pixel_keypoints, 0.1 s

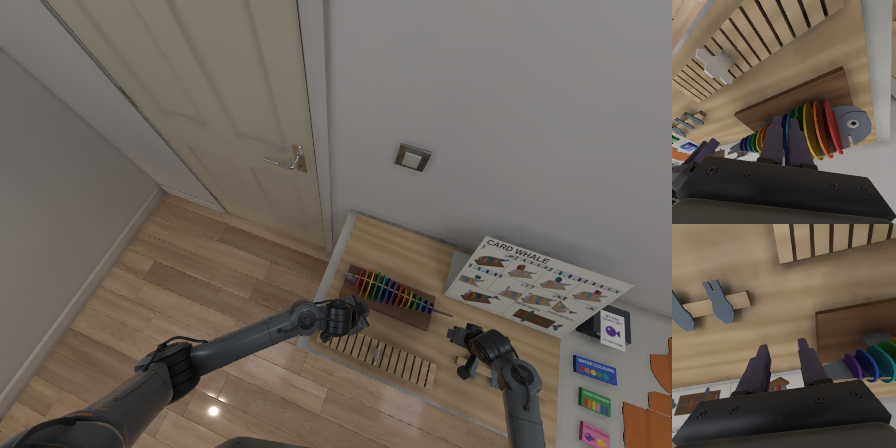R 392 363 848, 4 28 96, -93 -34 14, 39. L 83 276 827, 39 22 89, -45 -80 39, 11. Base. Camera 1041, 0 -39 -92

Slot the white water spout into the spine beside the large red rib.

R648688516640687511619674513 L522667487529648492534656498 B500500500
